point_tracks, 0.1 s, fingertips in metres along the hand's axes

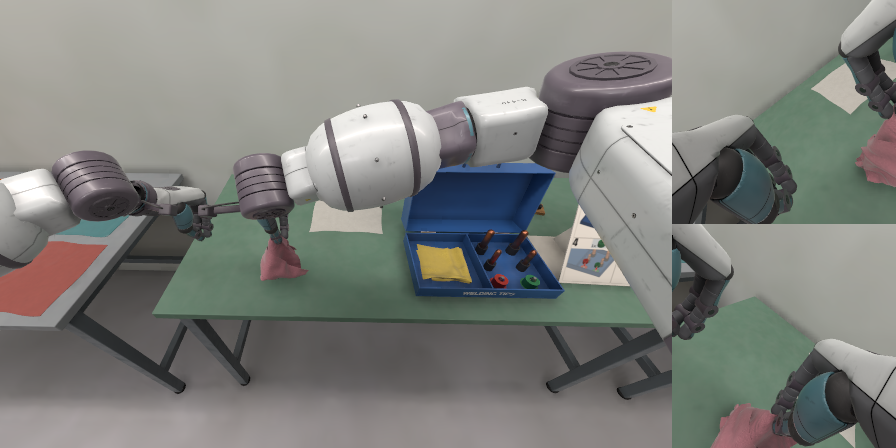R -144 26 624, 1 72 70, -12 -69 71, 0, tips 22 50 154, 31 66 155, 6 61 154. L -333 22 628, 0 71 70, -13 69 -71, 0, tips 20 -52 151, 31 -65 155, 4 -65 155. Base. Head 0 44. Camera 646, 0 -72 -69
0: (267.3, 194.7, 0.541)
1: (276.4, 236.5, 0.617)
2: (276.8, 230.6, 0.631)
3 thumb: (0.022, 0.050, 0.154)
4 index: (0.031, 0.066, 0.155)
5 middle: (0.006, 0.061, 0.154)
10: (179.8, 193.4, 0.544)
11: (198.3, 235.0, 0.621)
12: (202.4, 229.2, 0.635)
13 thumb: (0.020, -0.052, 0.151)
14 index: (0.031, -0.065, 0.155)
15 middle: (0.004, -0.065, 0.155)
base: (0.000, 0.000, 0.000)
head: (0.000, 0.767)

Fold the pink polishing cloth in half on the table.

0: (264.9, 190.6, 0.523)
1: (274.7, 234.2, 0.599)
2: (275.1, 228.3, 0.613)
3 thumb: (0.024, 0.076, 0.144)
4 index: (0.029, 0.048, 0.148)
5 middle: (0.007, 0.053, 0.150)
10: (174.8, 189.5, 0.527)
11: (194.3, 232.9, 0.603)
12: (198.6, 227.0, 0.617)
13 thumb: (0.021, -0.054, 0.151)
14 index: (0.031, -0.064, 0.154)
15 middle: (0.005, -0.064, 0.155)
